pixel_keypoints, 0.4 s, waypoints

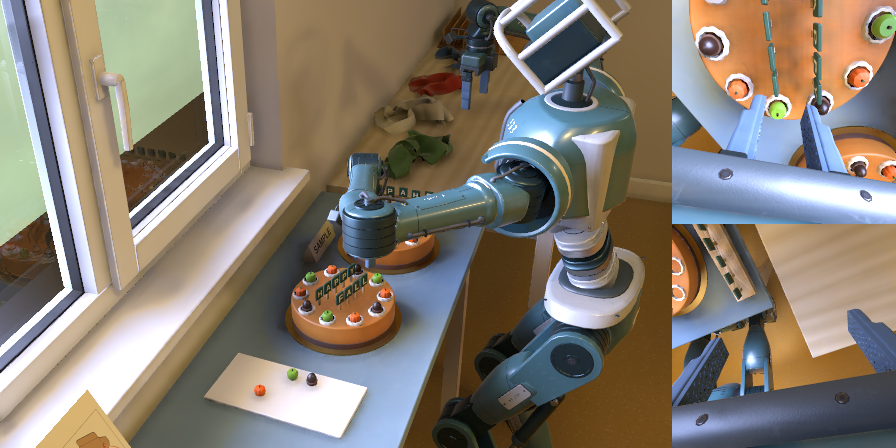R 346 -318 2020, 1 86 51, 50 -45 74, 110. L 60 69 1703, 1 85 52, -53 -44 72, 34. Base. Camera 1070, -1 -86 -51

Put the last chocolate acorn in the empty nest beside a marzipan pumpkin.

R641239500627322500646296500 L495528426490594430502616426
